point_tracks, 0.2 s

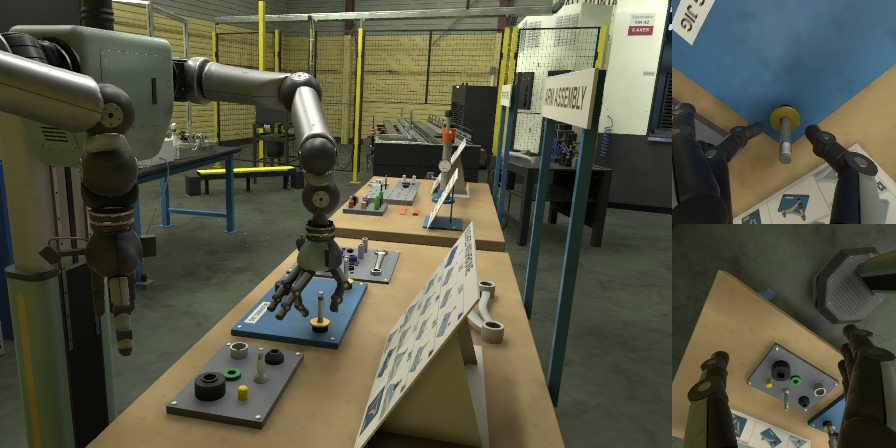R -326 149 810, -4 97 25, -45 -24 86, 126, tips 0 -75 145, 23 74 147, 0 74 147, -23 74 147. L -34 173 1120, -2 98 21, 89 -8 44, 48, tips 0 34 145, 23 -97 134, 0 -32 146, -23 -95 135. Base. Camera 499, 3 -97 -24
0: (113.2, 245.3, 0.780)
1: (123.9, 342.3, 0.747)
2: (113.7, 303.7, 0.873)
3: (0.000, -0.075, 0.145)
4: (0.023, 0.074, 0.147)
5: (0.000, 0.074, 0.147)
6: (-0.023, 0.074, 0.147)
10: (319.2, 250.4, 1.095)
11: (333.0, 303.7, 1.135)
12: (303.5, 308.4, 1.106)
13: (0.000, 0.034, 0.145)
14: (0.023, -0.097, 0.134)
15: (0.000, -0.032, 0.146)
16: (-0.023, -0.095, 0.135)
base: (0.000, 0.000, 0.000)

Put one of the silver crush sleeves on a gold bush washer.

0: (113.2, 245.1, 0.781)
1: (123.8, 342.0, 0.748)
2: (113.7, 303.6, 0.873)
10: (320.5, 229.5, 1.091)
11: (333.4, 283.9, 1.130)
12: (305.6, 287.8, 1.102)
13: (0.000, 0.030, 0.145)
14: (0.023, -0.102, 0.129)
15: (0.000, -0.029, 0.146)
16: (-0.023, -0.102, 0.129)
